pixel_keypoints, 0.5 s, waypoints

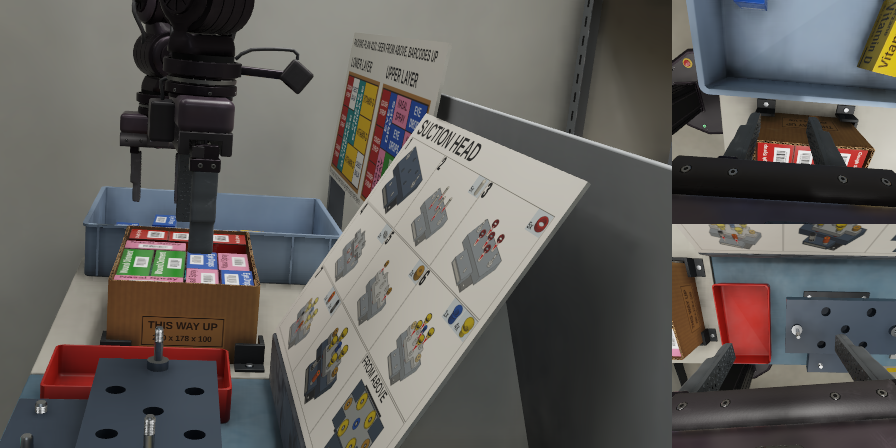R -133 0 825, -9 97 22, 26 23 -94, 110. L -271 -46 1337, -8 97 22, 99 4 16, 50. Base. Camera 409, 9 -97 -22

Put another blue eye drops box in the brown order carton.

R365304501351473501365521501 L295329601315437599272434599 B500500500
